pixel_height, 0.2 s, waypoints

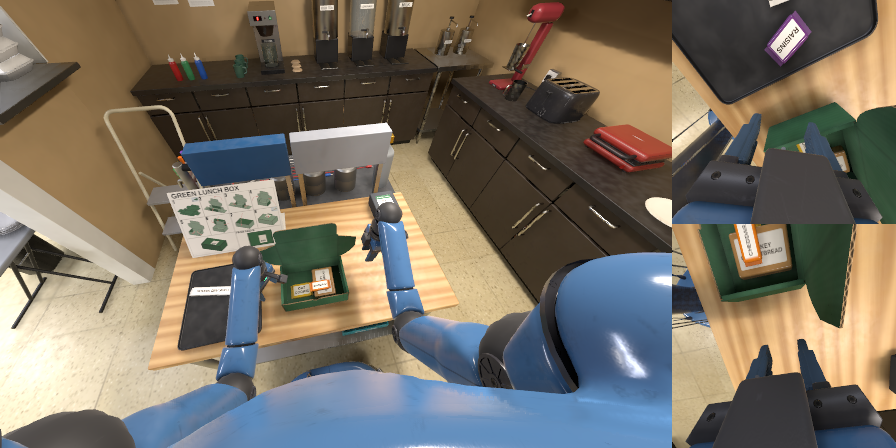R 119 732 424, -17 99 -3, -18 0 98, 38. L -250 787 309, 0 100 0, 41 0 91, 63. Base. Camera 896, 0 79 61, 100 0 0

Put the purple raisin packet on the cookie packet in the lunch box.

R367252164 L259286106500519500500 B500500500
